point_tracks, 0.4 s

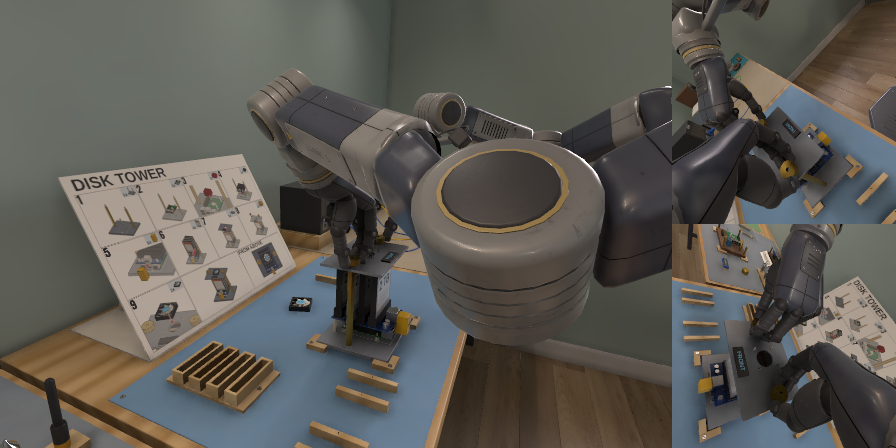R 73 19 674, -2 96 27, -94 8 -34, 16, tips 15 31 124, 23 62 125, 7 61 125, -10 43 56, -22 42 51. L 23 47 574, -2 96 27, -63 20 -75, 15, tips 17 -30 124, 25 -61 126, 7 -60 125, -11 -42 56, -22 -42 51. Base. Camera 362, 2 -96 -27
0: (380.6, 164.7, 0.641)
1: (386.2, 233.0, 0.680)
2: (367.8, 234.8, 0.668)
3: (0.015, 0.031, 0.124)
4: (0.023, 0.062, 0.125)
5: (0.007, 0.061, 0.125)
6: (-0.010, 0.043, 0.056)
7: (-0.022, 0.042, 0.051)
10: (352.8, 174.3, 0.541)
11: (343.1, 258.2, 0.560)
12: (357.4, 251.8, 0.587)
13: (0.017, -0.030, 0.124)
14: (0.025, -0.061, 0.126)
15: (0.007, -0.060, 0.125)
16: (-0.011, -0.042, 0.056)
17: (-0.022, -0.042, 0.051)
base: (0.000, 0.000, 0.000)

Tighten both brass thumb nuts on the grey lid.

0: (380.5, 164.5, 0.641)
1: (382.5, 233.2, 0.677)
2: (371.5, 234.1, 0.671)
3: (0.020, 0.067, 0.107)
4: (0.021, 0.044, 0.118)
5: (0.005, 0.045, 0.117)
7: (-0.021, 0.042, 0.051)
10: (353.2, 174.1, 0.540)
11: (346.3, 256.6, 0.566)
12: (355.4, 253.2, 0.580)
13: (0.018, -0.066, 0.108)
14: (0.020, -0.041, 0.118)
15: (0.006, -0.046, 0.117)
16: (-0.011, -0.043, 0.056)
17: (-0.021, -0.041, 0.051)
